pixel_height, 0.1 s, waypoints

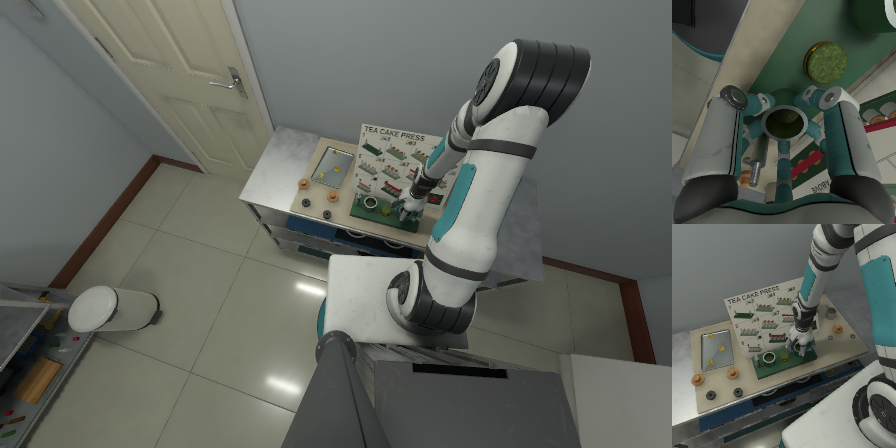R 292 840 426, 0 100 0, 54 0 84, 50, tips 0 -31 146, 30 -10 146, 20 27 146, -20 28 146, -31 -10 146. Base. Camera 920, 0 92 40, 100 0 0

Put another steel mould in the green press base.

R404211080500499500487t500501500i498501500m498498499r502498500l503501499 B501500500
